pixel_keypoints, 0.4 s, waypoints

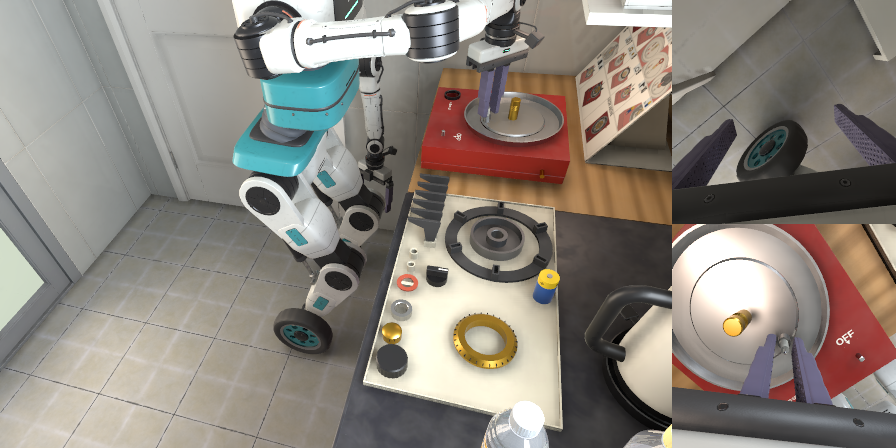R 361 -273 1128, 8 71 70, -90 35 -26, 22. L 147 -88 1838, 4 75 66, 70 45 -56, 128. Base. Camera 1512, -8 -72 -69

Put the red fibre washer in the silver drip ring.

R659243487659313488644321488 L537427500 B500500500
